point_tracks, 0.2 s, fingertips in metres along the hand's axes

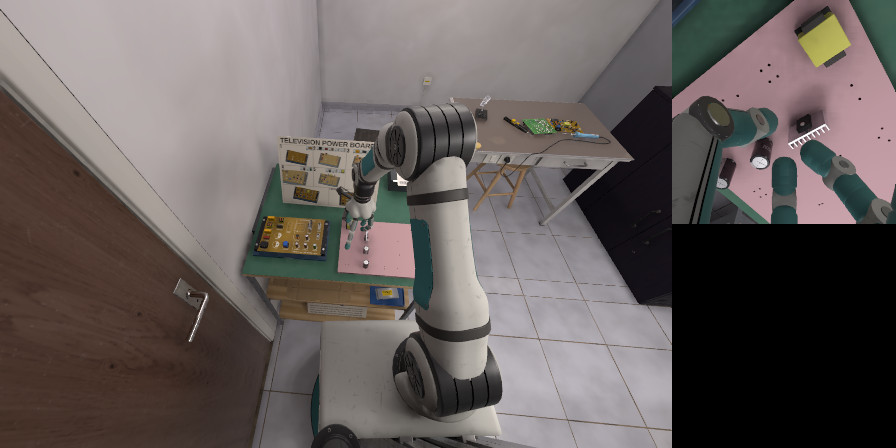R 85 4 969, -2 62 78, 100 8 -3, 25, tips 0 -21 147, 112 -36 130, 11 16 146, -12 16 146, -111 -36 130. Base. Camera 897, 0 -58 -82
0: (360.3, 202.6, 0.875)
1: (351.3, 223.7, 0.970)
2: (363.0, 224.6, 0.968)
3 thumb: (0.000, -0.021, 0.147)
4 index: (0.112, -0.036, 0.130)
5 middle: (0.011, 0.016, 0.146)
6 ring: (-0.012, 0.016, 0.146)
7 little: (-0.111, -0.036, 0.130)
base: (0.000, 0.000, 0.000)

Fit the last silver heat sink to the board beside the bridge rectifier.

0: (368.5, 207.9, 0.885)
1: (359.0, 227.6, 0.982)
2: (370.6, 228.4, 0.980)
3 thumb: (0.000, -0.020, 0.147)
6 ring: (-0.012, 0.017, 0.146)
7 little: (-0.113, -0.036, 0.128)
